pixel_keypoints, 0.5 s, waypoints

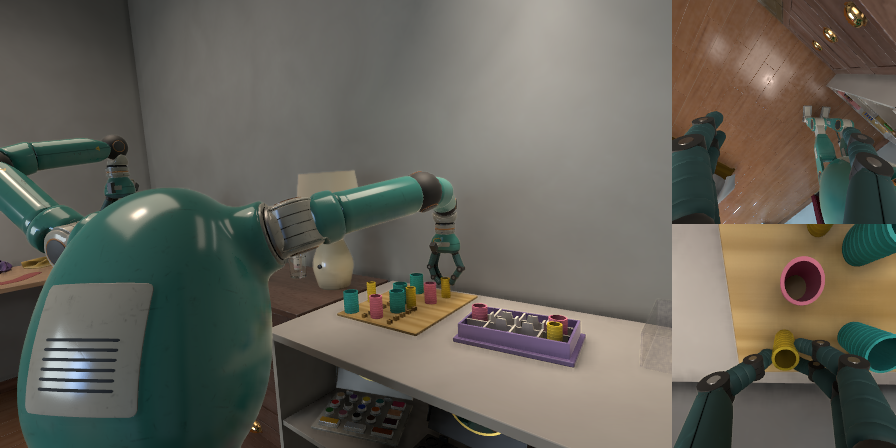R 341 172 1220, 6 99 13, -76 -4 65, 19, tips 0 -19 145, 12 19 146, -12 16 146. L -632 7 1182, 7 99 12, 98 -5 -18, 126, tips 0 75 145, 12 -74 147, -12 -74 147. Base. Camera 404, -7 -99 -12

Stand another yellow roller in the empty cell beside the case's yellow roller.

R609512484614571488607569480t500511496i500492497m500493497 L284443500 B500500500
